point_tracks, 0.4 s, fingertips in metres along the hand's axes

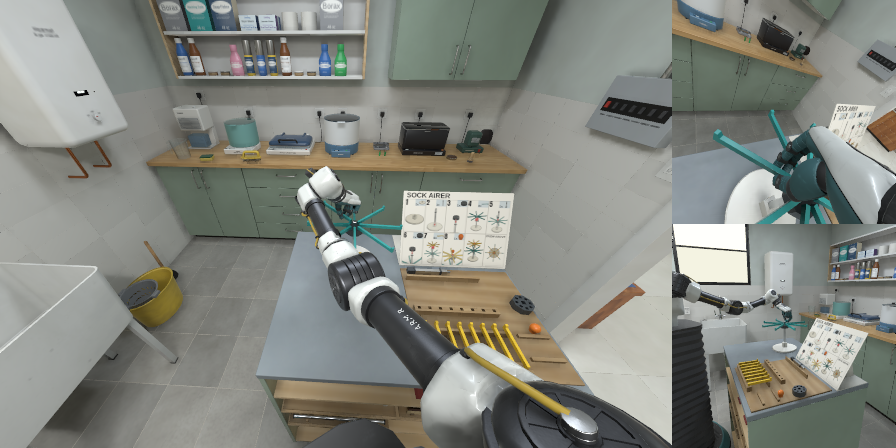R 29 -34 835, -5 71 70, 75 -44 50, 4, tips 15 37 125, 24 55 126, 6 55 126, -10 42 57, -21 42 52. Base. Camera 692, 0 -80 -60
0: (345.6, 187.3, 0.751)
1: (340.4, 215.1, 0.829)
2: (345.1, 212.4, 0.841)
3 thumb: (0.015, 0.037, 0.125)
4 index: (0.024, 0.055, 0.126)
5 middle: (0.006, 0.055, 0.126)
6 ring: (-0.010, 0.042, 0.057)
7 little: (-0.021, 0.042, 0.052)
base: (0.000, 0.000, 0.000)

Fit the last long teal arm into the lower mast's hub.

0: (345.5, 189.4, 0.755)
1: (340.8, 216.6, 0.834)
2: (344.7, 214.3, 0.844)
3 thumb: (0.016, 0.047, 0.122)
4 index: (0.023, 0.050, 0.125)
5 middle: (0.006, 0.051, 0.124)
